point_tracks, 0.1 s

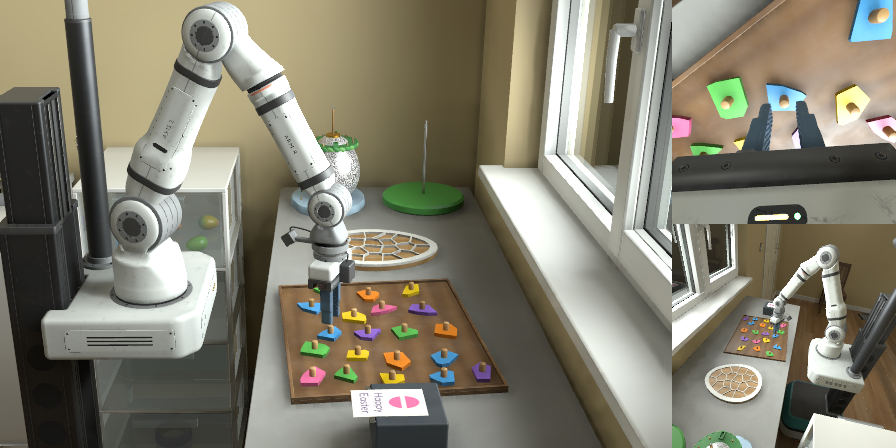R -11 173 1674, 0 94 35, 36 -33 87, 25. Camera 809, 0 -94 -35
0: (329.0, 255.4, 1.632)
1: (325.0, 317.6, 1.654)
2: (333.5, 307.7, 1.694)

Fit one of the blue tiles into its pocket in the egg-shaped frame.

0: (329.1, 257.9, 1.634)
1: (325.0, 320.0, 1.656)
2: (333.5, 310.1, 1.696)
